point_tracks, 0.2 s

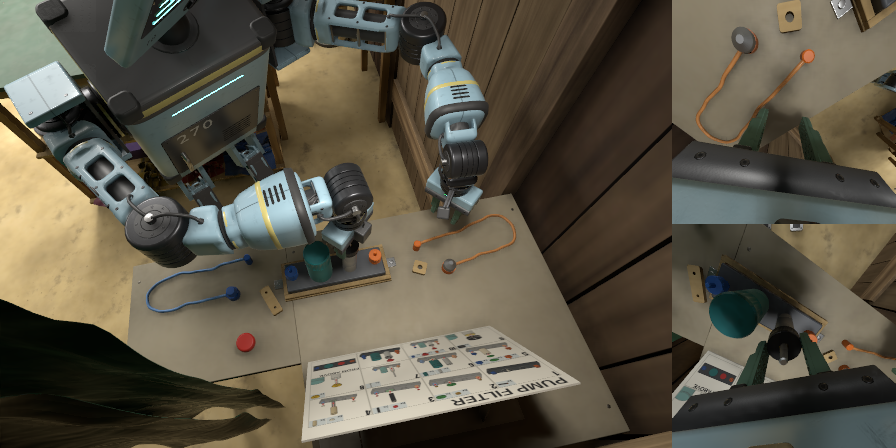R 26 43 815, 3 48 88, 57 -73 37, 44. L 265 -27 918, 7 48 88, -77 -53 35, 44. Base. Camera 889, -6 -48 -87
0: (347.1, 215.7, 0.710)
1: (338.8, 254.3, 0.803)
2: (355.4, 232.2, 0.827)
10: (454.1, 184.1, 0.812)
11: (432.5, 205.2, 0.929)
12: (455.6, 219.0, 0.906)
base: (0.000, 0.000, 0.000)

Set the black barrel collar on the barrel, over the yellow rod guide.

0: (345.7, 215.5, 0.712)
1: (340.1, 253.0, 0.806)
2: (354.2, 234.0, 0.827)
10: (454.0, 184.1, 0.812)
11: (432.4, 205.2, 0.929)
12: (455.5, 219.0, 0.906)
